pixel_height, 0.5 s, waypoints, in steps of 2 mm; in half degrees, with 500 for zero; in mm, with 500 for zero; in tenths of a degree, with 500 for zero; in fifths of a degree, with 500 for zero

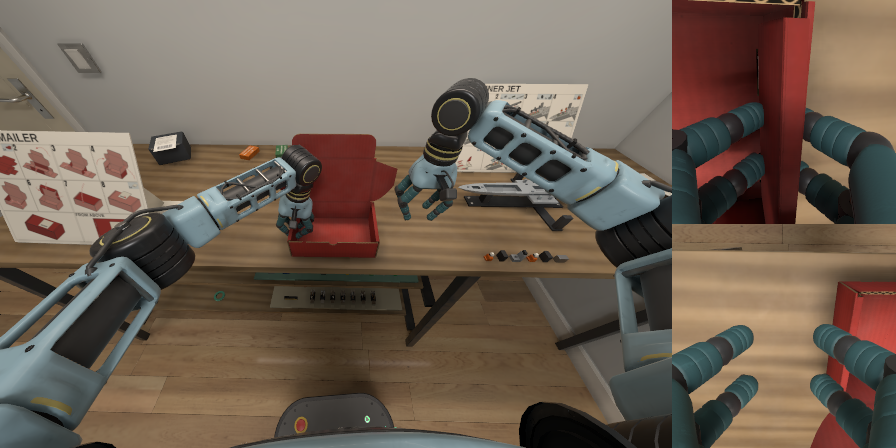R 185 357 365, -2 100 1, -100 -2 0, 35, tips 18 -26 131, 19 26 131, -19 26 131, -19 -26 131. L -126 491 419, -23 97 1, -97 -23 -1, 4, tips 19 2 128, 19 -17 127, -19 -18 127, -19 2 128. Base. Head -4 48. Camera 1341, 0 74 67, 100 0 0

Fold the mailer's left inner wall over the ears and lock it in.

R416208492500500500499t500499500i500500500m500500500r500501500 L291228426500500499496t500486492i500518493m500519493r500480486 B500500500
